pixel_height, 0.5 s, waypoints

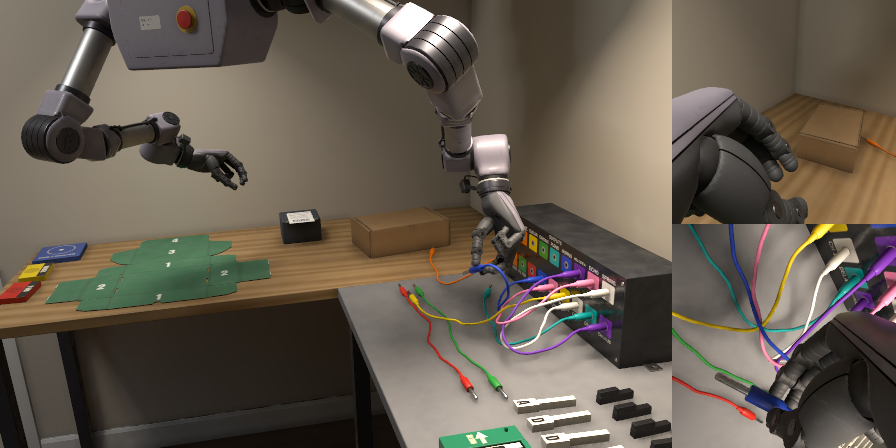R 250 426 1083, -60 59 -54, 75 65 -11, 6, tips 15 39 122, 22 61 125, 5 59 124, -12 43 56, -28 40 51. L -278 344 1554, 63 75 -20, -51 21 -83, 22, tips 15 -28 124, 22 -65 125, 5 -66 125, -11 -40 66, -27 -38 59. Base. Camera 596, -2 29 96, 100 6 0

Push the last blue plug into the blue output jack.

R496257171498570432494t504525488i499483494m500487494r500500500l500499500 L237181253500500500501t500500501i500500500m500499499r500500500l500500500
